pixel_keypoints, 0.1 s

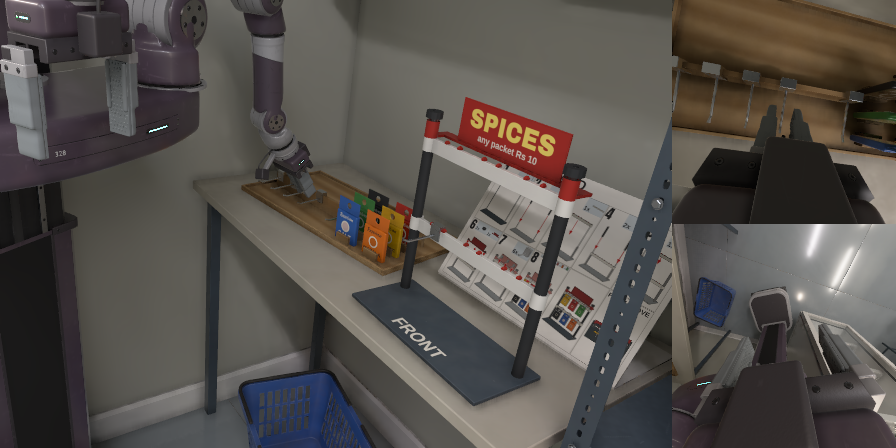R -246 -89 580, -9 91 41, -47 32 -82, 94. L -75 -87 1469, 33 66 68, 65 36 -66, 22. Base. Camera 601, 10 -91 -41

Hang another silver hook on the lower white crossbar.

R235166500291345500194380500 L454402508477458509466449508 B500500500
